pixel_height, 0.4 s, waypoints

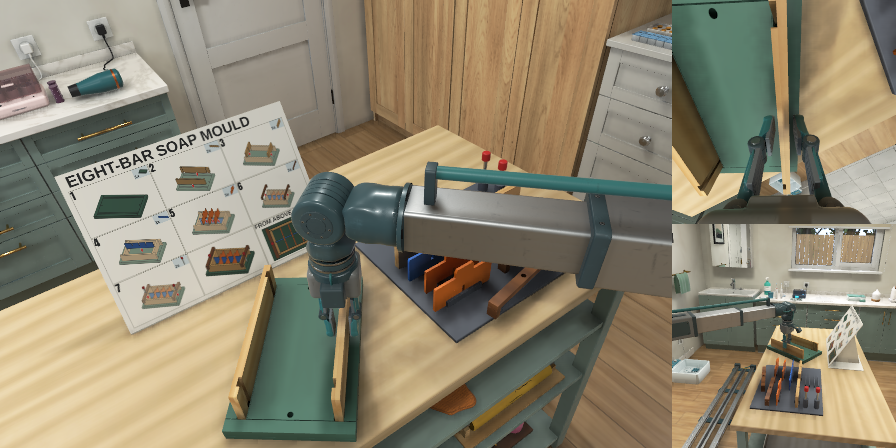R -51 588 474, 0 100 -1, 100 0 -7, 23. Base. Camera 657, -6 63 77, 99 10 0

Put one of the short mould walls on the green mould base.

R345300113500503500500 B500500500
